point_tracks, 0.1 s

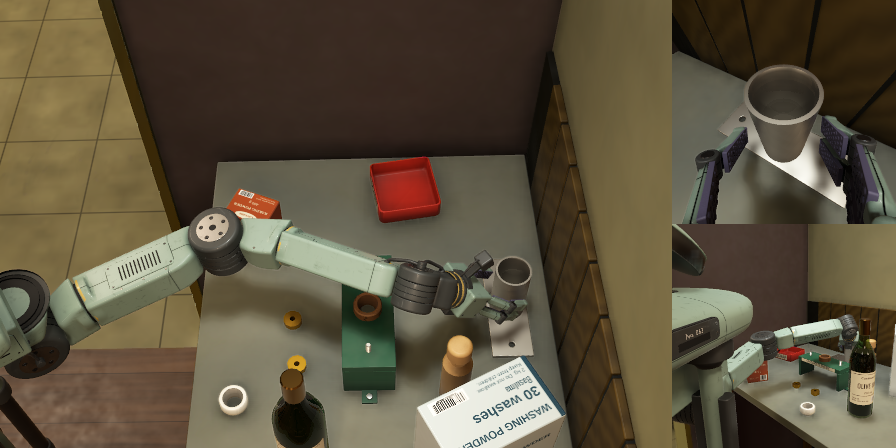R 296 122 1596, 68 7 73, 49 68 -54, 79. Base. Camera 1442, -4 -60 -80
0: (459.9, 289.1, 1.509)
1: (482.6, 270.7, 1.623)
2: (515.2, 310.6, 1.570)
base: (0.000, 0.000, 0.000)

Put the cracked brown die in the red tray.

0: (449.3, 288.6, 1.487)
1: (474.7, 272.7, 1.597)
2: (503.1, 307.9, 1.551)
